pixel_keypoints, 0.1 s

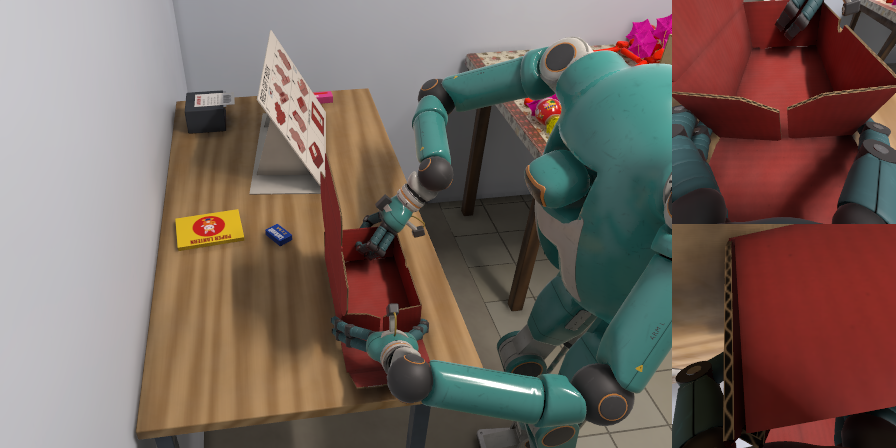R 49 54 1351, -67 67 31, 10 50 -86, 17, tips 0 -22 128, 12 13 127, -12 10 127. L 84 193 1191, -13 -20 97, 99 -1 14, 126, tips 0 85 138, 12 -87 137, -12 -84 141. Base. Camera 915, 0 -78 -62

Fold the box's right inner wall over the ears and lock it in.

R559484501521533501522544505t500501500i500500500m500498499 L556686501579647501505650501t500481508i500513506m500518507 B500500500
